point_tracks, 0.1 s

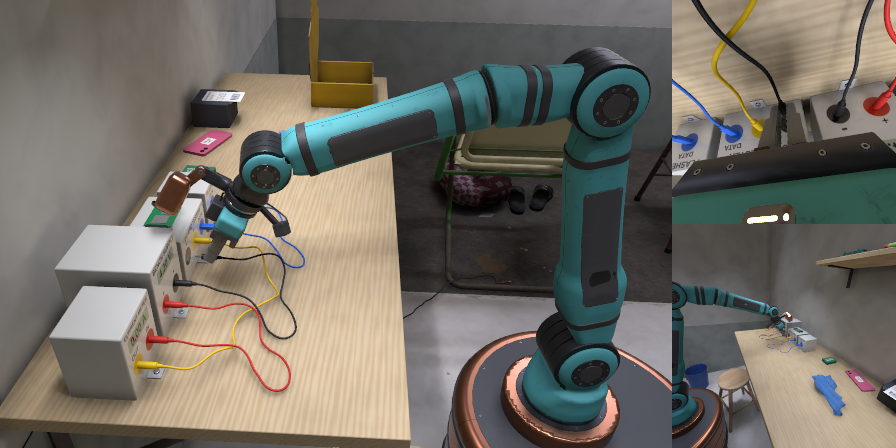R -230 54 1038, -51 70 50, -6 55 -83, 9. Camera 675, 1 -83 -55
0: (238.4, 205.7, 0.978)
1: (213.1, 247.3, 1.050)
2: (209.3, 256.6, 1.026)

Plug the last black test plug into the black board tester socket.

0: (237.0, 205.5, 0.979)
1: (211.0, 248.6, 1.047)
2: (208.4, 255.0, 1.030)
